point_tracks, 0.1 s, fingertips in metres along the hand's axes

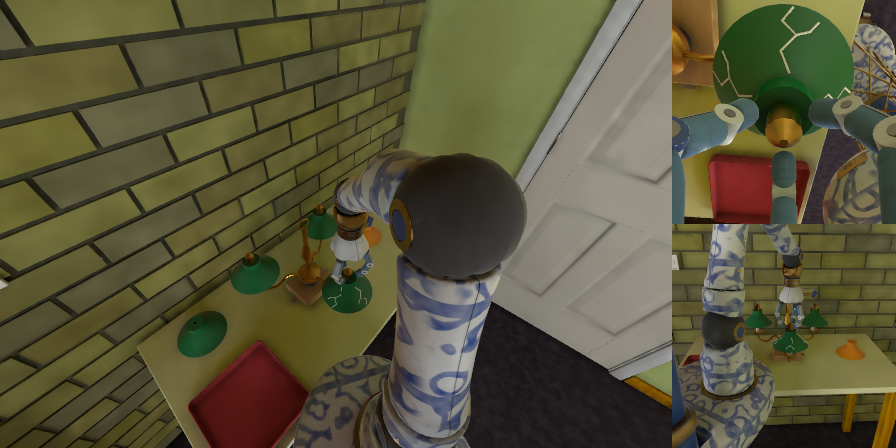R 33 125 698, 0 72 69, 43 63 -65, 39, tips 0 -28 147, 24 14 147, -24 14 146. Base. Camera 813, 0 -72 -70
0: (348.6, 239.6, 0.615)
1: (342.3, 262.1, 0.718)
2: (352.4, 278.5, 0.679)
3 thumb: (0.000, -0.028, 0.147)
4 index: (0.024, 0.014, 0.147)
5 middle: (-0.024, 0.014, 0.146)
base: (0.000, 0.000, 0.000)

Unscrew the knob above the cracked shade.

0: (348.6, 239.6, 0.615)
1: (343.6, 264.3, 0.712)
2: (350.9, 276.1, 0.685)
3 thumb: (0.000, -0.017, 0.147)
4 index: (0.015, 0.009, 0.147)
5 middle: (-0.015, 0.009, 0.146)
